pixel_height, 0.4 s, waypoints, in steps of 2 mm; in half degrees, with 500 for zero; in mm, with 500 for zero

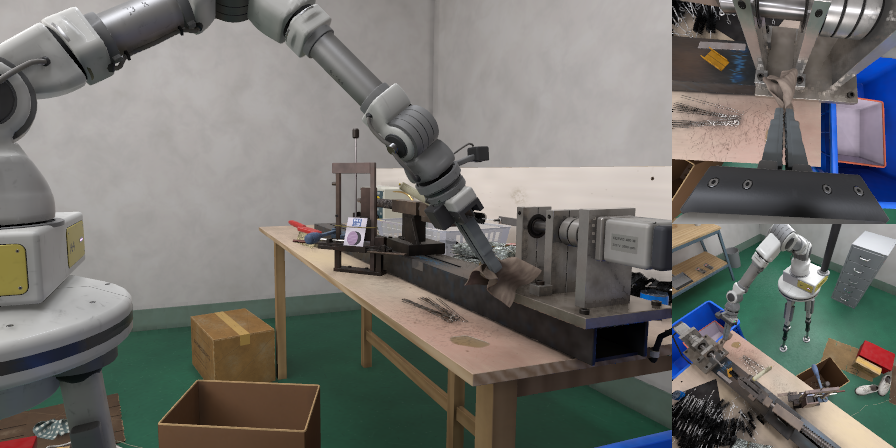R 242 148 758, 55 81 17, 30 0 -96, 3. Camera 1023, 0 11 99, 100 1 0

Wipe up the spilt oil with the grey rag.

R480306410500500501498
